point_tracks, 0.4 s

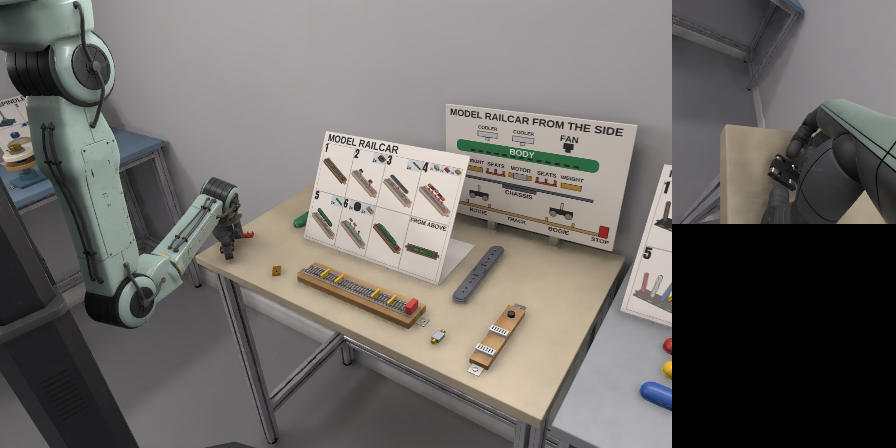R -299 75 1375, 11 85 51, -26 -47 84, 24, tips 22 27 129, 23 86 131, 8 53 90, -13 48 80. Base. Camera 723, -12 -86 -51
0: (217.9, 212.7, 1.314)
1: (228.5, 254.0, 1.357)
2: (227.3, 245.9, 1.394)
3: (0.022, 0.027, 0.129)
4: (0.023, 0.086, 0.131)
5: (0.008, 0.053, 0.090)
6: (-0.013, 0.048, 0.080)
base: (0.000, 0.000, 0.000)

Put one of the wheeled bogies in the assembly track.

0: (218.0, 212.9, 1.315)
1: (228.5, 253.5, 1.360)
2: (227.4, 246.7, 1.391)
3: (0.022, 0.032, 0.129)
4: (0.023, 0.081, 0.130)
5: (0.008, 0.053, 0.089)
6: (-0.013, 0.048, 0.079)
